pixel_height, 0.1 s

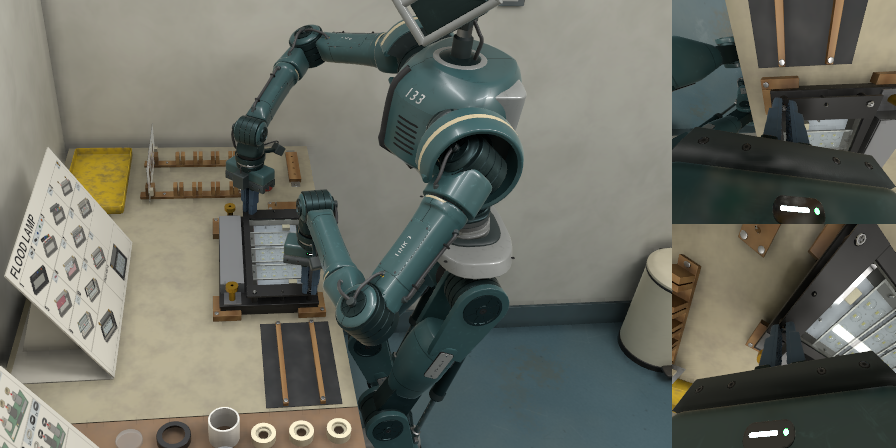R -136 1058 1493, -1 100 0, 84 1 -55, 8. L 15 1060 1216, -1 100 -1, -99 -1 14, 8. Base. Camera 1124, 4 59 81, 100 -7 0

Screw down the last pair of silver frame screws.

R249206066500502500492 L309286064500502500492 B500500500
